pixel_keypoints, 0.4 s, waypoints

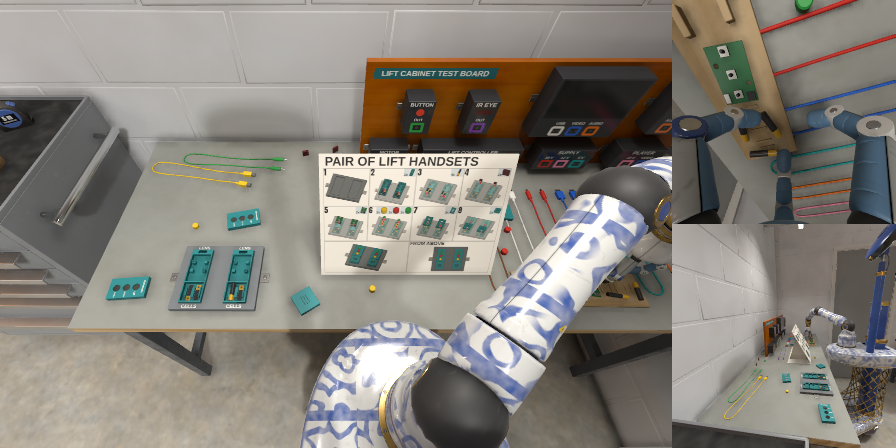R 667 103 770, -1 58 82, 73 -56 40, 55, tips 0 -36 137, 31 18 137, -30 18 137. Base. Camera 728, 0 -58 -82

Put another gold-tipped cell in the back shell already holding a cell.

R810532521764585517776554520t500501499i500500500m500500500 B500500500
